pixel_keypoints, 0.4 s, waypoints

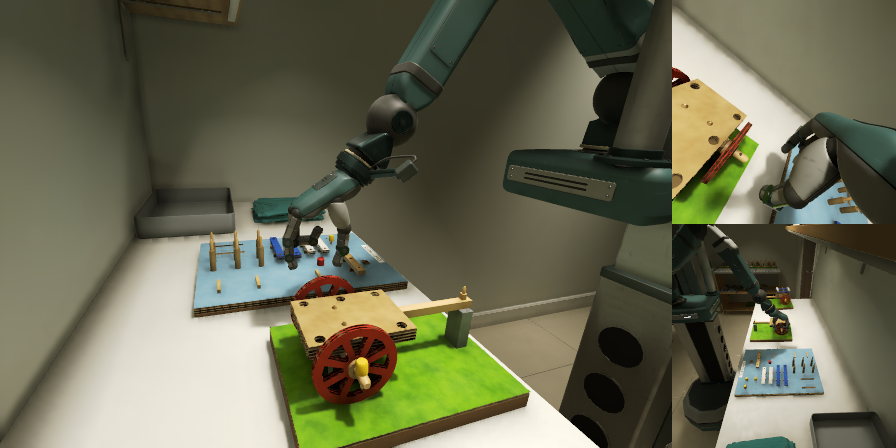R -31 55 514, -3 96 28, -97 4 -23, 34, tips 15 14 124, 15 82 125, 7 44 75. Base. Camera 326, 5 -95 -30

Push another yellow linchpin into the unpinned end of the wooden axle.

R477425722484519700467518722t500514500i500484500m500500499 B500500500
